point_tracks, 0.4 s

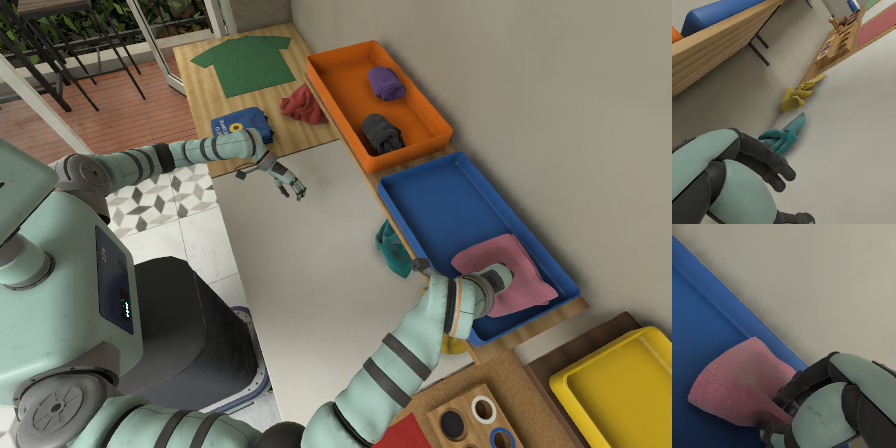R 277 110 584, 26 32 91, 87 -48 -8, 9, tips 14 29 104, 18 51 105, 4 51 104. L -133 -87 969, 19 64 74, -90 -19 39, 30, tips 12 -18 104, 18 -61 105, 3 -61 105. Base. Camera 1696, 1 -51 -86
0: (497.7, 270.6, 0.474)
1: (476.4, 285.8, 0.585)
2: (490.8, 278.4, 0.583)
3: (0.014, 0.029, 0.104)
4: (0.018, 0.051, 0.105)
5: (0.004, 0.051, 0.104)
10: (279.4, 164.5, 0.880)
11: (285.1, 193.6, 0.979)
12: (298.9, 196.1, 0.959)
13: (0.012, -0.018, 0.104)
14: (0.018, -0.061, 0.105)
15: (0.003, -0.061, 0.105)
base: (0.000, 0.000, 0.000)

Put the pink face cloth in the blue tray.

0: (495.7, 272.1, 0.473)
1: (470.2, 289.4, 0.584)
2: (493.7, 277.4, 0.580)
3: (0.012, 0.020, 0.104)
4: (0.018, 0.058, 0.105)
5: (0.004, 0.061, 0.105)
10: (279.4, 164.5, 0.880)
11: (285.1, 193.6, 0.979)
12: (299.0, 196.1, 0.959)
14: (0.018, -0.060, 0.105)
15: (0.003, -0.060, 0.105)
